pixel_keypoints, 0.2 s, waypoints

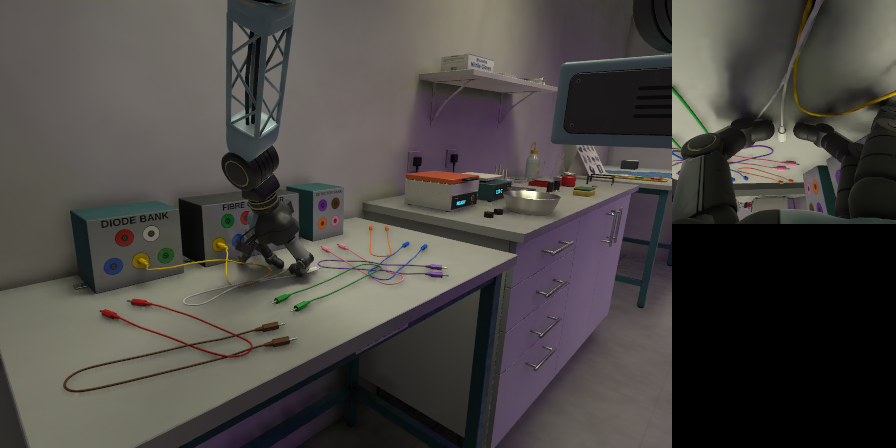R -112 103 931, 18 79 58, -81 -21 55, 22, tips 0 -24 158, 30 122 159, 0 22 160, -30 125 157. Camera 330, 2 -97 -24

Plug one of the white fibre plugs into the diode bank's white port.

R438504503457568506446562500t500505500i500502498m500496500r500500500
